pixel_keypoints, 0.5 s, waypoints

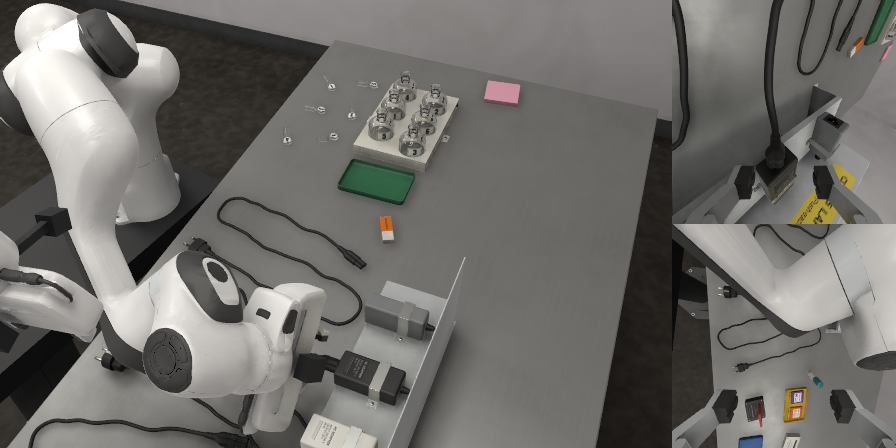R -315 110 755, 30 55 78, 91 8 -41, 80. L -32 189 979, 54 15 83, 28 -96 -1, 50. Camera 1804, -2 -69 -72

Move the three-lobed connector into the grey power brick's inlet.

R142567500 L439728523495678518484735526
